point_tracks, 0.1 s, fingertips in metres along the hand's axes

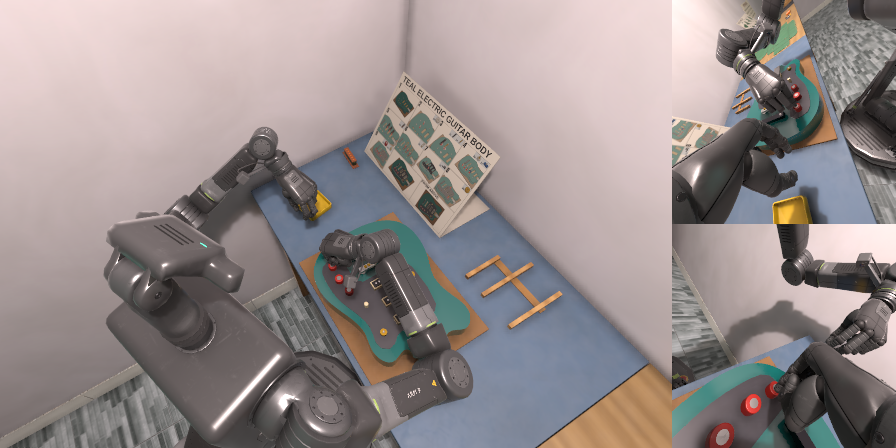R -10 104 1111, -6 47 88, -86 -47 19, 0, tips 21 43 80, 18 43 123, 6 43 75, -10 40 66, -22 39 60. L -97 -36 1147, 9 54 84, -76 -51 41, 25, tips 15 -27 125, 23 -67 126, 7 -67 125, -10 -40 66, -21 -39 59. Base. Camera 1890, -9 -54 -84
0: (334.0, 242.3, 1.005)
1: (334.6, 262.7, 1.109)
2: (328.3, 259.2, 1.112)
3 thumb: (0.021, 0.043, 0.080)
4 index: (0.018, 0.043, 0.123)
5 middle: (0.006, 0.043, 0.075)
6 ring: (-0.010, 0.040, 0.066)
7 little: (-0.022, 0.039, 0.060)
10: (293.3, 183.6, 1.047)
11: (294.9, 206.1, 1.156)
12: (306.6, 214.1, 1.138)
13 thumb: (0.015, -0.027, 0.125)
14 index: (0.023, -0.067, 0.126)
15 middle: (0.007, -0.067, 0.125)
16 ring: (-0.010, -0.040, 0.066)
17 little: (-0.021, -0.039, 0.059)
base: (0.000, 0.000, 0.000)

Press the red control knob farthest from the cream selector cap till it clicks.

0: (334.4, 245.4, 1.017)
1: (335.2, 265.7, 1.120)
2: (329.0, 262.2, 1.124)
3 thumb: (0.021, 0.044, 0.081)
4 index: (0.017, 0.047, 0.124)
7 little: (-0.022, 0.039, 0.059)
10: (293.4, 183.6, 1.047)
11: (294.9, 206.1, 1.157)
12: (306.6, 214.1, 1.138)
15 middle: (0.007, -0.068, 0.125)
